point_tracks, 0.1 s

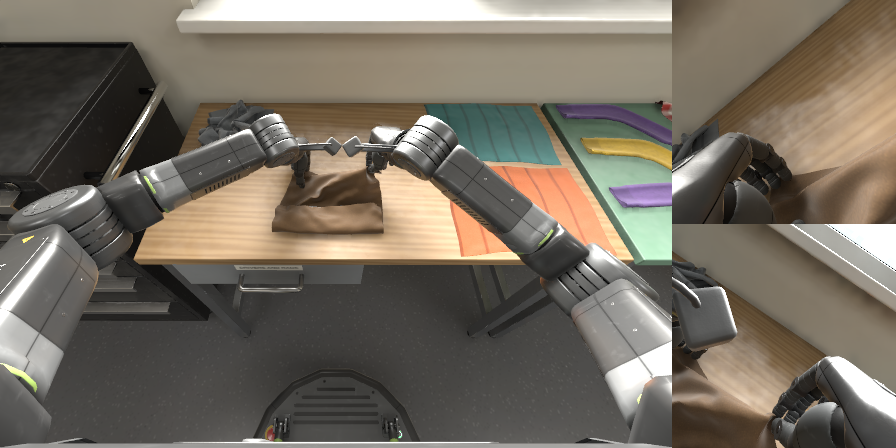R 79 -124 650, -15 41 90, -6 -91 41, 0, tips 15 44 122, 20 59 126, 4 56 125, -12 51 121, -27 52 109. L -81 -121 735, 3 55 83, -6 83 -55, 40, tips 15 -19 124, 21 -75 125, 4 -75 125, -13 -75 122, -27 -76 109. Base. Head 0 52. Camera 1337, 0 -56 -83
0: (388.3, 127.5, 0.542)
1: (371.7, 169.9, 0.646)
2: (370.7, 162.3, 0.654)
3: (0.015, 0.044, 0.122)
4: (0.020, 0.059, 0.126)
5: (0.004, 0.056, 0.125)
6: (-0.012, 0.051, 0.121)
7: (-0.027, 0.052, 0.109)
10: (295.1, 135.0, 0.635)
11: (300.7, 183.1, 0.718)
12: (303.5, 165.0, 0.752)
13: (0.015, -0.019, 0.124)
14: (0.021, -0.075, 0.125)
15: (0.004, -0.075, 0.125)
16: (-0.013, -0.075, 0.122)
17: (-0.027, -0.076, 0.109)
base: (0.000, 0.000, 0.000)
head: (0.000, 0.907)

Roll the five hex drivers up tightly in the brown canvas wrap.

0: (388.2, 127.7, 0.542)
1: (371.7, 170.0, 0.646)
2: (370.7, 162.4, 0.654)
3: (0.018, 0.067, 0.111)
4: (0.020, 0.041, 0.118)
5: (0.005, 0.048, 0.122)
10: (295.2, 135.8, 0.637)
11: (300.8, 183.8, 0.720)
12: (303.6, 165.6, 0.753)
17: (-0.027, -0.077, 0.109)
head: (-0.002, 0.906)
